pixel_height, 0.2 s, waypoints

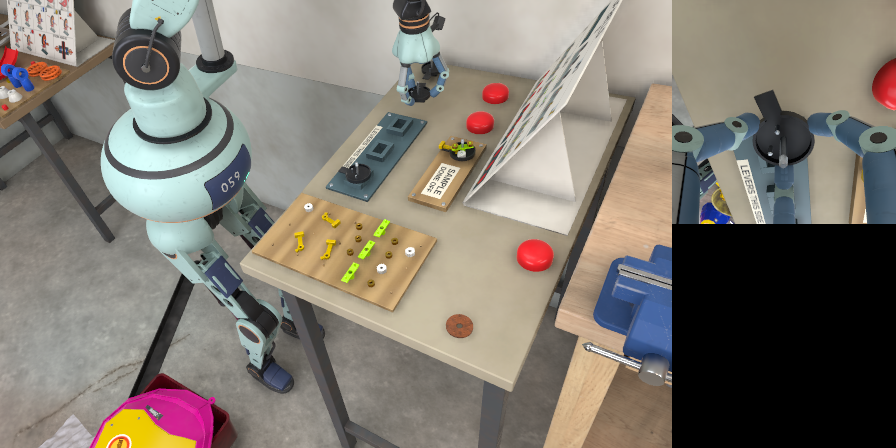R 74 682 1013, 1 100 0, 37 0 -93, 46, tips 0 -31 146, 27 15 146, -27 16 146. Base. Camera 744, -11 72 68, 99 16 0

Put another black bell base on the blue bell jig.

R409097067500462501485t500510497i487493495m513493495
